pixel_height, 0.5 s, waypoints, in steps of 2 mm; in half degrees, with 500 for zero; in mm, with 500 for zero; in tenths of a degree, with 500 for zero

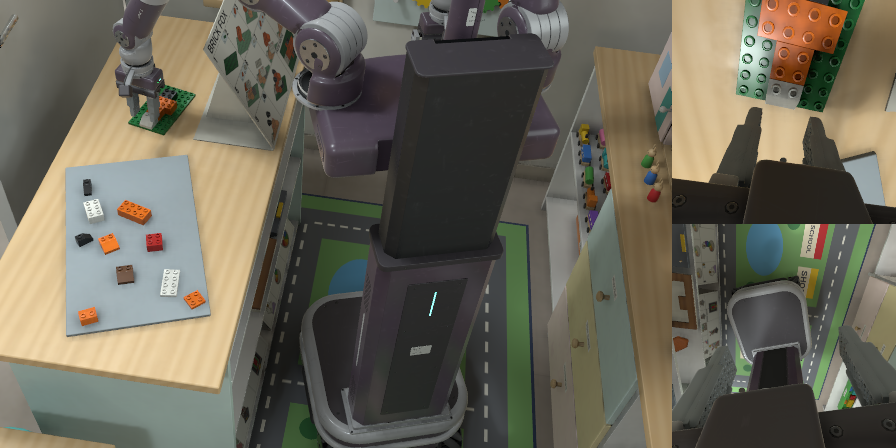R 298 1107 1479, 0 100 0, 98 0 18, 94. L -366 1227 1396, -1 100 0, 95 1 -32, 39. Base. Camera 2065, 5 75 66, 100 -6 0

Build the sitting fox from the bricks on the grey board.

R434061479 L123167424500447499512 B500500500
